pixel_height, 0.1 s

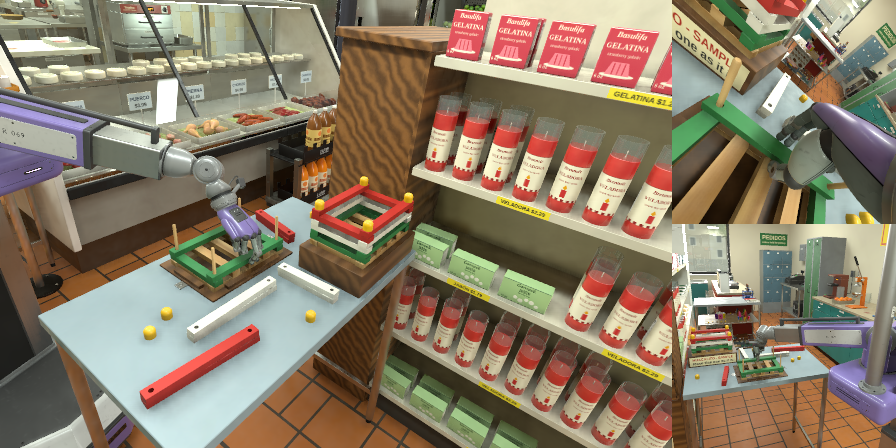R -172 604 844, 0 100 -2, 81 -1 -59, 32, tips 16 24 122, 24 71 123, 6 71 123, -8 29 68, -17 31 59. Base. Camera 656, 5 50 86, 100 -9 0

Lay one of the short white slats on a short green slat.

R247245079500500500502t499499500i500501500m500501500r500501503l500500505 B500500500
